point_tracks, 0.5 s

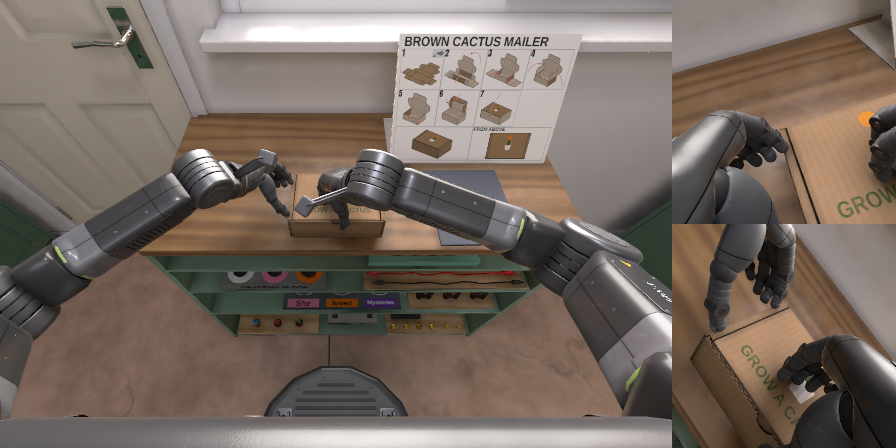R -3 -25 646, 0 56 83, -42 -75 51, 64, tips 14 10 124, 22 85 126, 4 92 126, -12 91 121, -27 92 108. L -110 -62 678, 44 50 75, 4 82 -57, 73, tips 16 -2 125, 21 -91 125, 4 -90 125, -12 -93 122, -27 -93 108. Base. Head 0 55. Camera 1400, 0 -56 -83
0: (333.5, 171.0, 0.546)
1: (342.4, 226.1, 0.625)
2: (325.7, 196.9, 0.667)
3: (0.014, 0.010, 0.124)
4: (0.022, 0.085, 0.126)
5: (0.004, 0.092, 0.126)
6: (-0.012, 0.091, 0.121)
7: (-0.027, 0.092, 0.108)
10: (249.5, 159.2, 0.588)
11: (283.8, 211.7, 0.651)
12: (285.9, 179.2, 0.704)
13: (0.016, -0.002, 0.125)
14: (0.021, -0.091, 0.125)
15: (0.004, -0.090, 0.125)
16: (-0.012, -0.093, 0.122)
17: (-0.027, -0.093, 0.108)
base: (0.000, 0.000, 0.000)
head: (-0.001, 0.960)

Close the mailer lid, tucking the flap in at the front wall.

0: (335.5, 163.2, 0.525)
1: (345.4, 223.9, 0.598)
2: (326.5, 192.4, 0.646)
3: (0.015, 0.003, 0.124)
4: (0.021, 0.090, 0.126)
5: (0.004, 0.087, 0.126)
10: (247.3, 151.8, 0.571)
11: (282.6, 206.5, 0.634)
12: (284.8, 173.8, 0.687)
13: (0.015, -0.003, 0.124)
14: (0.020, -0.091, 0.125)
15: (0.004, -0.092, 0.125)
17: (-0.027, -0.094, 0.108)
